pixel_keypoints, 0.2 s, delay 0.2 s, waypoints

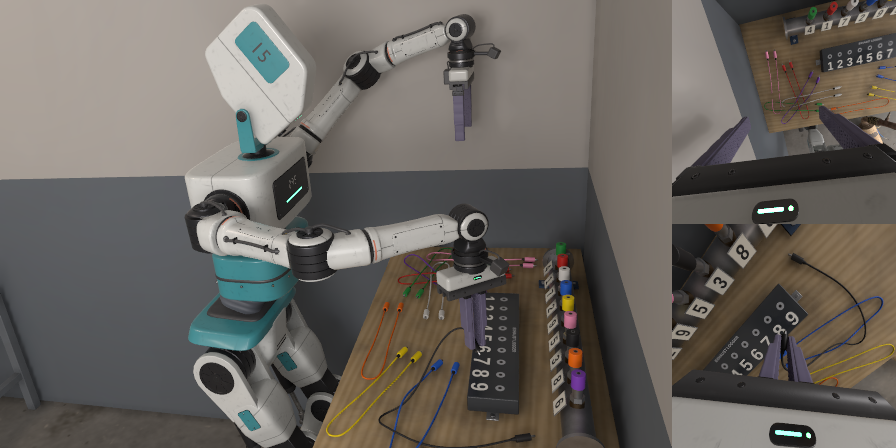R 284 237 1265, 13 93 35, -93 23 -28, 13. L 339 -253 1648, 11 92 39, -31 40 -86, 128. Base. Camera 1659, -11 -92 -39

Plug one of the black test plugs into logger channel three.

R622582535627645550617646559 L624290500
